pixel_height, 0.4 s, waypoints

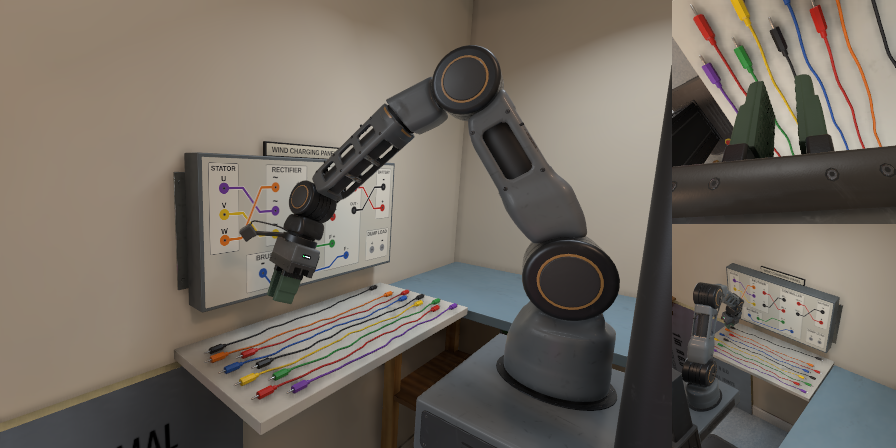R -100 241 690, -30 94 -17, -51 -1 86, 20. Base. Camera 378, 0 15 99, 100 -3 0

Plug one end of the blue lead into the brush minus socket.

R239339054495469507500
